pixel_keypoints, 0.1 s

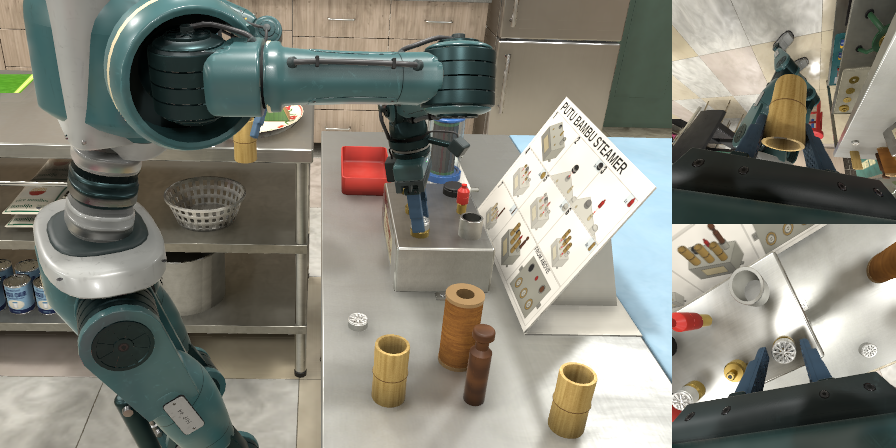R 145 -10 1214, 17 89 42, -23 45 -86, 44. L -193 -195 1450, -24 97 -7, 92 20 -33, 47. Base. Camera 676, 3 -88 -47

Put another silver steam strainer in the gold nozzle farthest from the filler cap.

R574394500585477502580504498 L421275500418361501395354498 B500500500
